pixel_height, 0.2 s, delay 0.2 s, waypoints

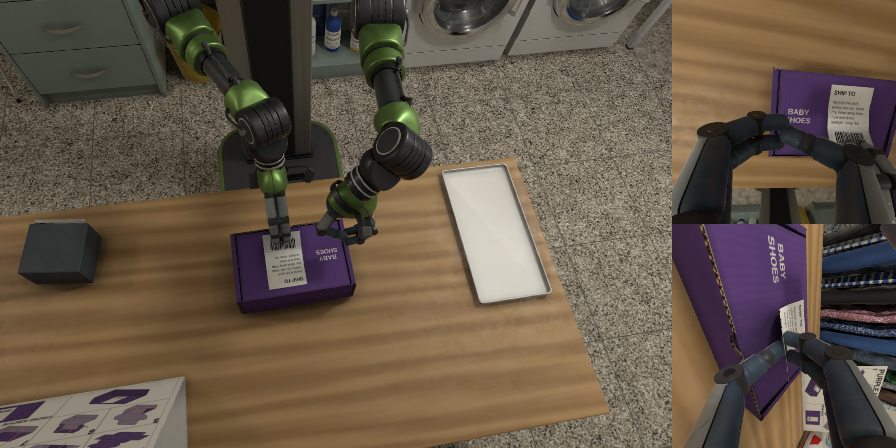R -63 896 387, 15 59 -79, 10 -81 -58, 0, tips 0 -6 145, 12 6 146, -12 7 146. L 65 855 362, -4 97 -25, -98 -8 -17, 0, tips 0 4 128, 12 -4 130, -12 -5 130. Base. Camera 1010, 5 91 42, 100 -6 0

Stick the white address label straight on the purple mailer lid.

R280234114500500500501t500511495i500489495m500492497 L333244150500501500500t500500500i500500500m500500500 B500500500
